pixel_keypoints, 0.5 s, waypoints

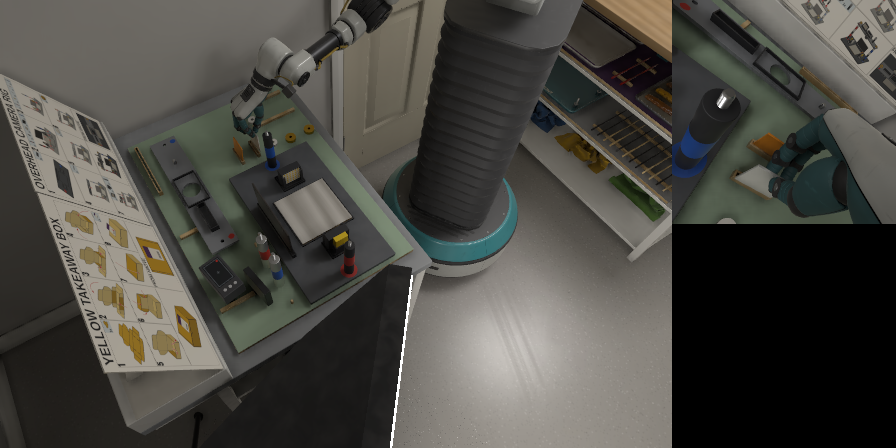R -231 -259 1401, 1 53 85, -84 46 -27, 0, tips 15 40 124, 24 53 125, 6 53 125, -10 41 58, -21 40 53. Base. Camera 1948, -1 -53 -85

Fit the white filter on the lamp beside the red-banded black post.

R402260423413312429406317428t502520491i497489495m499491495r500501498l500500499 B500500500
